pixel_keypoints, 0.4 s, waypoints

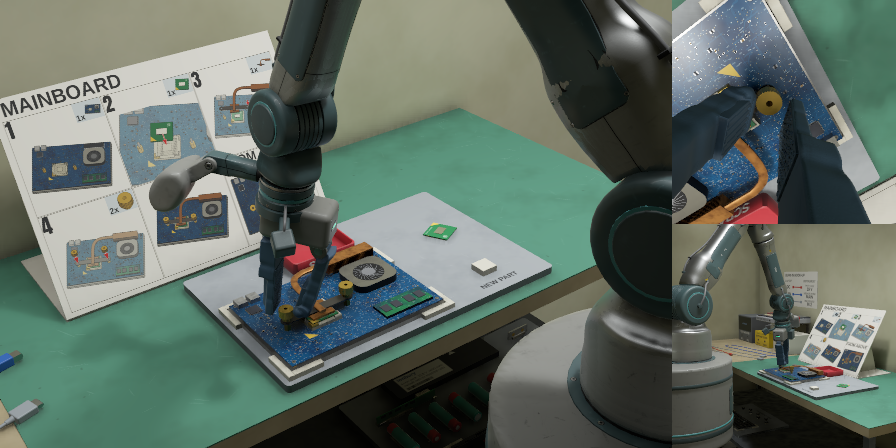R -71 94 1172, -10 85 52, -96 -22 18, 23. Camera 710, -5 -87 -49

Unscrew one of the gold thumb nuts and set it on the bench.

R450500486458630487428619486
